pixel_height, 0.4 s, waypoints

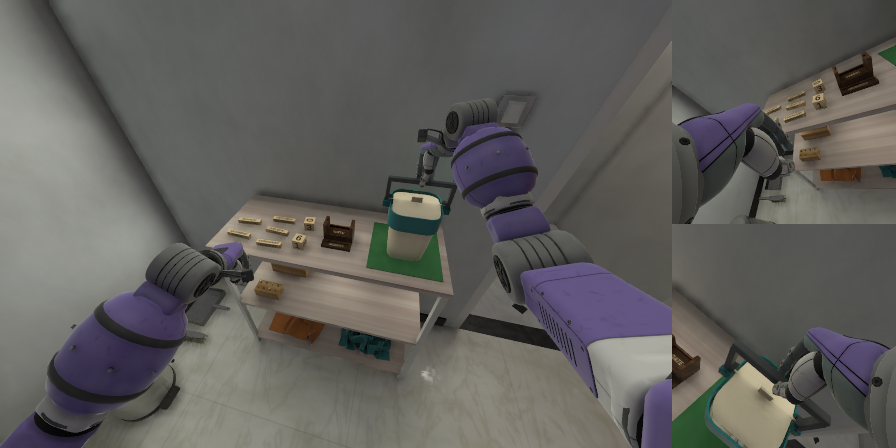R 245 321 578, -3 100 3, 7 -3 100, 9, tips 16 32 124, 20 58 126, 4 56 125, -13 53 122. L -226 452 342, 1 99 13, 17 13 -98, 13, tips 15 -33 124, 24 -61 125, 6 -61 125, -10 -40 66. Base. Head -11 40. Camera 672, 0 64 76, 100 0 0

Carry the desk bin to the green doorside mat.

R421179351500500500504t500498500i500502500m500502500r500502500 L242275220500500500501t500500500i500499500r500500500 B500500500
